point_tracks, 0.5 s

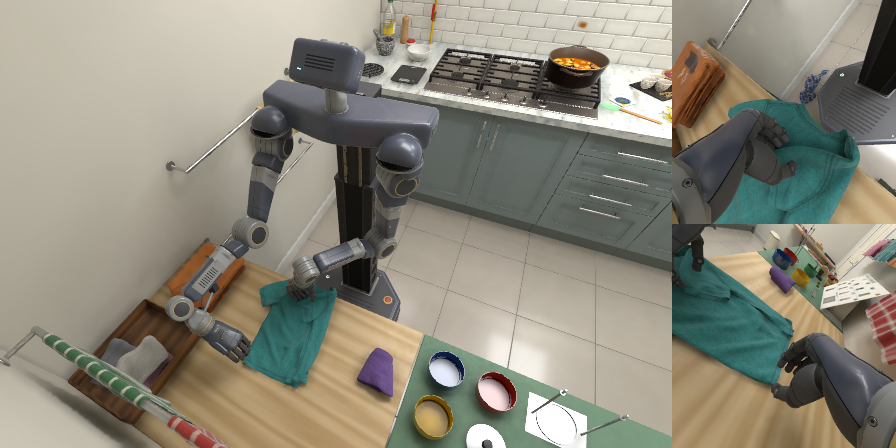R -305 388 1072, 12 67 73, 92 21 -34, 25, tips 15 27 125, 21 67 125, 4 67 125, -13 67 122, -27 69 109. L -99 261 1231, 28 78 56, 66 26 -70, 30, tips 15 -24 124, 21 -69 125, 4 -69 125, -13 -69 122, -28 -71 109. Base. Camera 1899, -6 -66 -75
0: (225.2, 328.7, 0.984)
1: (232.8, 343.3, 1.079)
2: (244.5, 348.0, 1.064)
3: (0.015, 0.027, 0.125)
4: (0.021, 0.067, 0.125)
5: (0.004, 0.067, 0.125)
6: (-0.013, 0.067, 0.122)
7: (-0.027, 0.069, 0.109)
10: (296.6, 271.6, 1.164)
11: (312.1, 297.6, 1.214)
12: (303.8, 291.9, 1.249)
13: (0.015, -0.024, 0.124)
14: (0.021, -0.069, 0.125)
15: (0.004, -0.069, 0.125)
16: (-0.013, -0.069, 0.122)
17: (-0.028, -0.071, 0.109)
base: (0.000, 0.000, 0.000)

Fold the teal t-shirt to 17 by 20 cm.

0: (226.4, 330.8, 0.982)
1: (233.5, 345.3, 1.077)
2: (245.4, 349.9, 1.062)
10: (290.5, 267.4, 1.161)
11: (305.1, 293.0, 1.217)
12: (296.7, 286.9, 1.250)
14: (0.021, -0.070, 0.125)
15: (0.004, -0.070, 0.125)
16: (-0.012, -0.070, 0.121)
17: (-0.028, -0.071, 0.110)
